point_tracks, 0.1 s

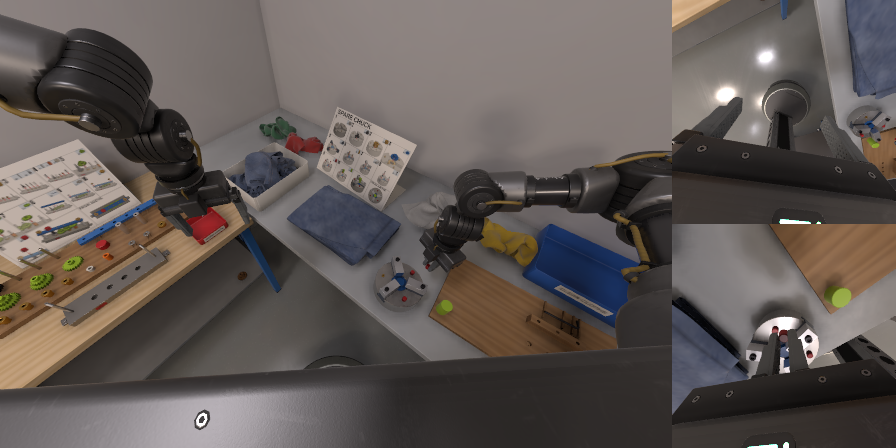R 281 122 673, 0 60 80, 44 72 -54, 12. L -259 -1 489, 0 60 80, 96 -22 16, 110. Base. Camera 760, 0 -60 -80
0: (444.1, 242.6, 0.577)
1: (425.0, 259.4, 0.681)
2: (432.2, 268.2, 0.664)
10: (187.1, 181.6, 0.393)
11: (246.9, 216.2, 0.499)
12: (184.4, 229.5, 0.478)
base: (0.000, 0.000, 0.000)

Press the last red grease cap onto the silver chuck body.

0: (423.0, 241.1, 0.581)
1: (408.4, 259.7, 0.682)
2: (412.5, 265.1, 0.671)
10: (186.8, 181.8, 0.393)
11: (246.6, 216.3, 0.499)
12: (184.2, 229.7, 0.478)
